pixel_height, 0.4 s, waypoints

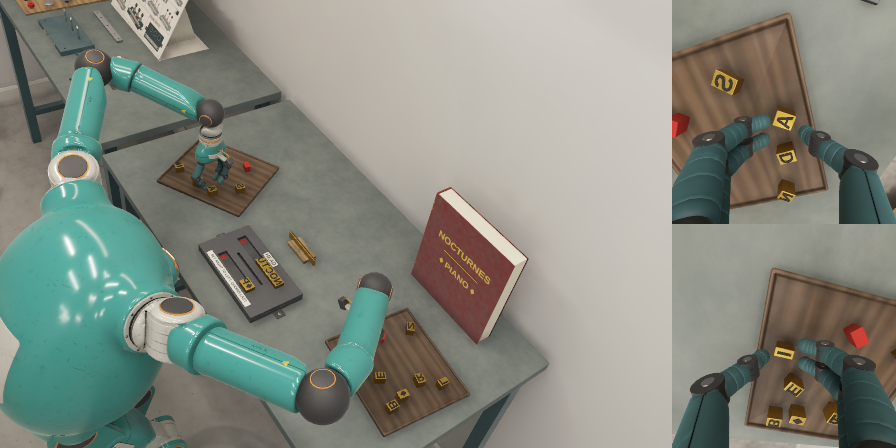R 213 1285 853, 0 100 0, 70 0 71, 31, tips 0 -25 146, 12 23 146, -12 23 147. L -190 1286 1385, 0 100 0, -69 0 -73, 30, tips 0 24 145, 12 -23 146, -12 -23 147. Base. Camera 1336, 9 71 70, 99 -12 0

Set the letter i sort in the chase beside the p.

R356355042500501500501t500500500i500500500m500500500 L210180050500500500501t500500500i500500500m500500500 B500500500
